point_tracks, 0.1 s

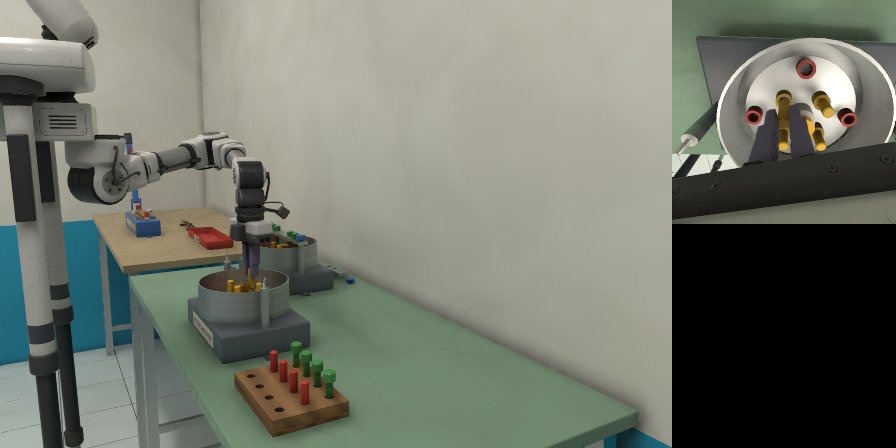R -199 109 1271, -1 99 17, 69 12 -72, 13. Base. Camera 1290, 1 -99 -17
0: (249.5, 219.1, 1.251)
1: (246.6, 268.1, 1.282)
2: (254.5, 270.6, 1.259)
base: (0.000, 0.000, 0.000)

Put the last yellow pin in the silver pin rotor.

0: (249.5, 220.6, 1.251)
1: (248.1, 270.1, 1.279)
2: (253.0, 271.7, 1.264)
